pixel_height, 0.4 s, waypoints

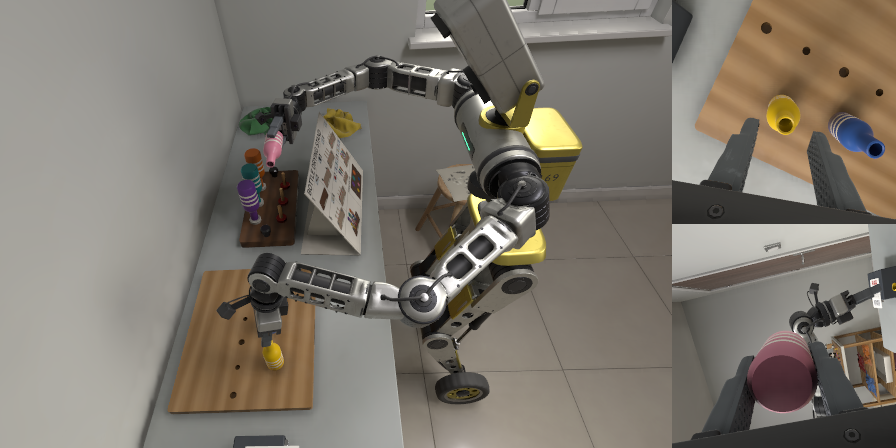R -187 584 842, -19 0 -98, -1 100 0, 43. L -203 816 445, -20 98 -5, -27 0 96, 42. Base. Camera 1003, -4 73 69, 100 5 0

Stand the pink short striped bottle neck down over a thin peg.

R273149356554501501490 L264332176500501500500 B500500500
